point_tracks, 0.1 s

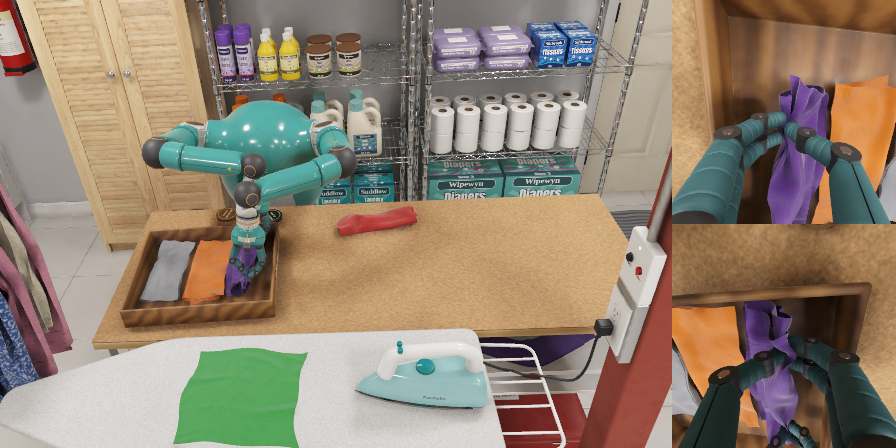R -247 36 1770, -7 85 53, 100 4 6, 0, tips 0 -6 142, 12 9 145, -12 8 144. L -243 133 1639, -5 89 45, -100 -3 -6, 0, tips 0 9 143, 12 -6 145, -12 -7 145. Base. Camera 1102, -5 -81 -58
0: (252.7, 200.5, 1.707)
1: (249.6, 235.0, 1.770)
2: (256.3, 235.2, 1.771)
3: (0.000, -0.006, 0.142)
4: (0.012, 0.009, 0.145)
5: (-0.012, 0.008, 0.144)
10: (247.1, 232.5, 1.585)
11: (244.2, 270.6, 1.638)
12: (251.4, 270.7, 1.640)
13: (0.000, 0.009, 0.143)
14: (0.012, -0.006, 0.145)
15: (-0.012, -0.007, 0.145)
base: (0.000, 0.000, 0.000)

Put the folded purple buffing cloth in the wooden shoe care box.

0: (254.4, 202.4, 1.711)
1: (252.0, 236.8, 1.774)
2: (258.6, 237.0, 1.775)
3: (0.000, 0.009, 0.134)
4: (0.012, -0.004, 0.139)
5: (-0.012, -0.004, 0.139)
10: (249.1, 234.4, 1.589)
11: (246.7, 272.5, 1.642)
12: (254.0, 272.6, 1.643)
13: (0.000, -0.008, 0.134)
14: (0.012, 0.008, 0.139)
15: (-0.012, 0.008, 0.138)
